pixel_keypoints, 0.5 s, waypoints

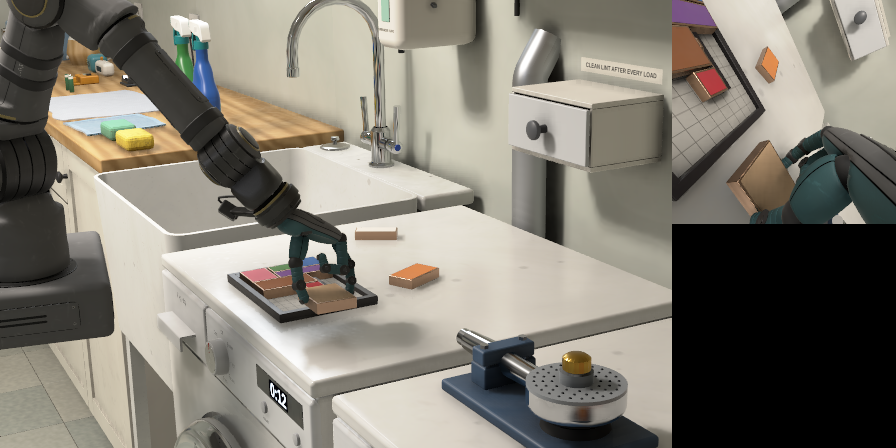R -11 87 1450, 16 99 -2, 92 -14 36, 34, tips 13 7 105, 14 70 105, 5 37 56. Base. Camera 1373, -4 -96 -27

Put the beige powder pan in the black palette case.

R441449550443581552469574549t501511499i501489499m500501497 B500500500
